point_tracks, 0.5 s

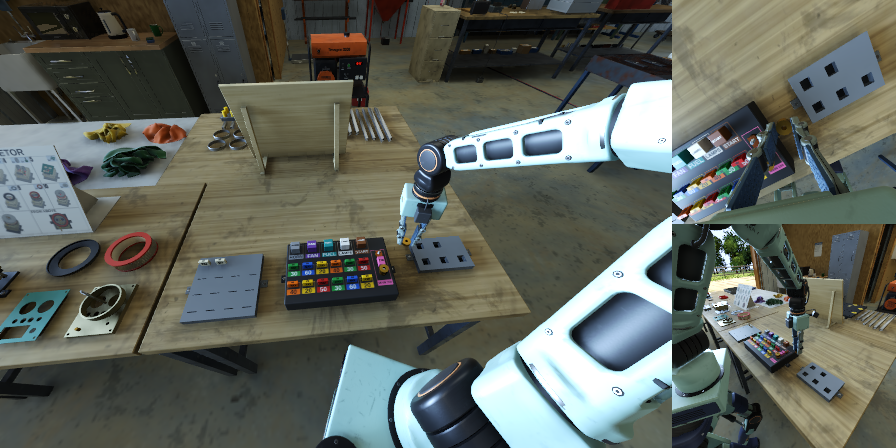R 212 42 663, 1 64 77, 98 13 -12, 26. Base. Camera 656, 0 -64 -77
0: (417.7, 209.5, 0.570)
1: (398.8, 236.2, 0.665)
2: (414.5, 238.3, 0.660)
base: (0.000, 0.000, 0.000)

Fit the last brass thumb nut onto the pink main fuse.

0: (388.6, 214.5, 0.564)
1: (378.6, 243.5, 0.652)
2: (383.7, 240.3, 0.659)
